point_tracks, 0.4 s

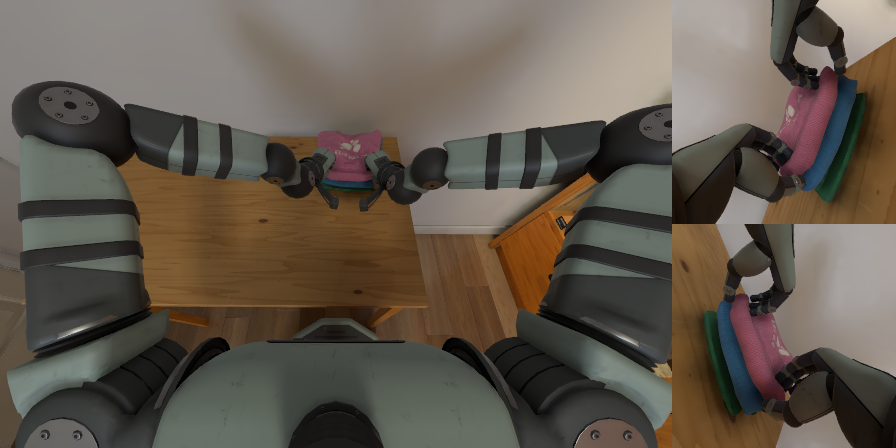R 102 -140 627, 6 10 99, -34 -93 12, 25, tips 13 20 104, 17 58 105, 3 58 105, -11 58 103. L -28 -149 633, -2 10 99, -44 89 -10, 25, tips 12 -21 105, 18 -58 105, 4 -58 106, -11 -57 102. Base. Head 0 60. Camera 562, 0 -50 -87
0: (376.6, 155.6, 0.508)
1: (374.4, 180.2, 0.624)
2: (368.5, 165.6, 0.630)
3: (0.013, 0.020, 0.104)
4: (0.017, 0.058, 0.105)
5: (0.003, 0.058, 0.105)
6: (-0.011, 0.058, 0.103)
10: (324.1, 152.8, 0.514)
11: (321.6, 177.3, 0.631)
12: (328.6, 163.5, 0.636)
13: (0.012, -0.021, 0.105)
14: (0.018, -0.058, 0.105)
15: (0.004, -0.058, 0.106)
16: (-0.011, -0.057, 0.102)
base: (0.000, 0.000, 0.000)
head: (0.001, 1.049)

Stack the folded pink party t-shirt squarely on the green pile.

0: (377.1, 155.2, 0.506)
1: (374.7, 179.9, 0.623)
2: (368.9, 165.4, 0.628)
3: (0.012, 0.021, 0.104)
4: (0.017, 0.058, 0.106)
6: (-0.011, 0.058, 0.102)
10: (324.1, 152.5, 0.512)
11: (321.7, 177.0, 0.629)
12: (328.7, 163.4, 0.634)
13: (0.012, -0.020, 0.105)
16: (-0.011, -0.058, 0.102)
